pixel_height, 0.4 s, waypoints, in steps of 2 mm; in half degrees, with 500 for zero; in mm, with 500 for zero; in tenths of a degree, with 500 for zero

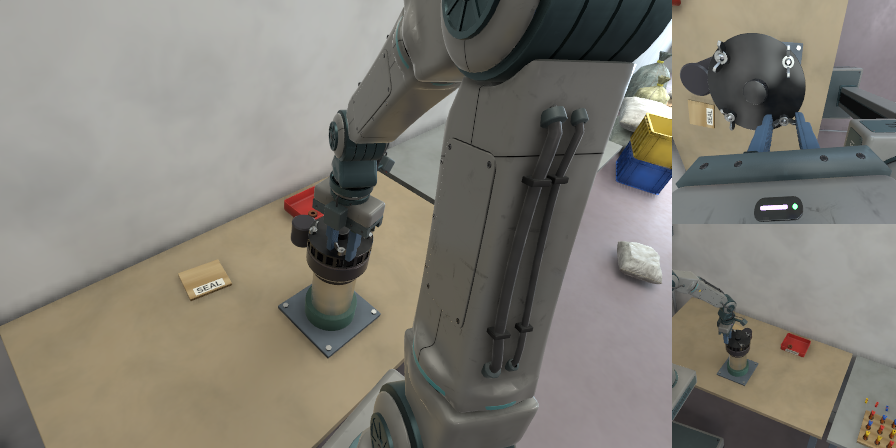R 59 488 504, 0 100 0, 80 0 -60, 31. Base. Camera 1529, 7 65 76, 100 -10 0

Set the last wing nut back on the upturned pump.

R340248520499503500511 B500500500
